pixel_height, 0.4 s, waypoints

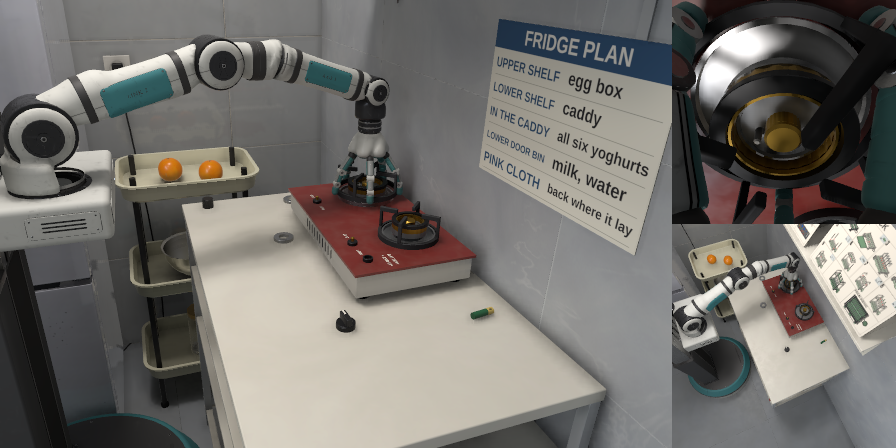R 92 527 1371, 0 100 0, 62 0 -79, 158, tips 0 -88 147, 82 -26 147, 50 69 147, -51 71 147, -85 -27 147. Base. Camera 626, 1 42 91, 100 -2 0

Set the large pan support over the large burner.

R366187093500499500485t500526505i463511505m476469504r523470506l538512506 B500500500
